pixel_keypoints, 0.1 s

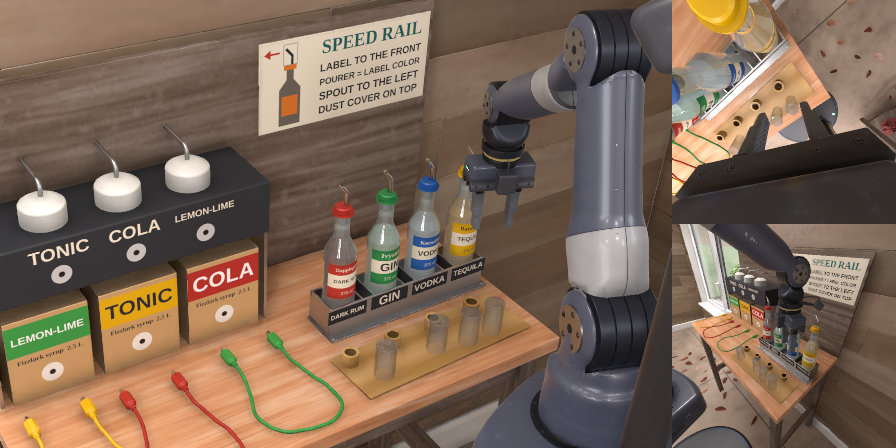R 268 -7 1764, -4 84 54, 98 -7 18, 47. Base. Camera 1125, 5 -84 -53

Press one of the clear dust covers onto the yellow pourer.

R669452496638541498680541495 B500500500
